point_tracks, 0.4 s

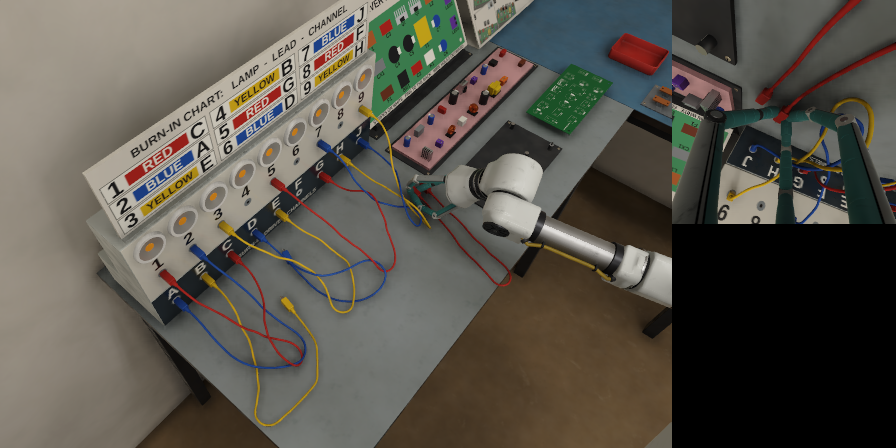R 177 -70 1200, -48 3 88, -72 56 -41, 6, tips 0 -13 199, 3 7 196, -5 7 198. Base. Camera 957, 1 -58 -82
0: (449.8, 187.1, 1.094)
1: (418.1, 188.5, 1.205)
2: (410.3, 194.9, 1.194)
3: (0.000, -0.013, 0.199)
4: (0.003, 0.007, 0.196)
5: (-0.005, 0.007, 0.198)
base: (0.000, 0.000, 0.000)

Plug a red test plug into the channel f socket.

0: (450.5, 161.7, 1.023)
1: (419.7, 163.8, 1.138)
2: (404.8, 176.3, 1.118)
3: (0.000, 0.014, 0.187)
4: (-0.020, -0.013, 0.183)
5: (0.020, -0.013, 0.183)
base: (0.000, 0.000, 0.001)
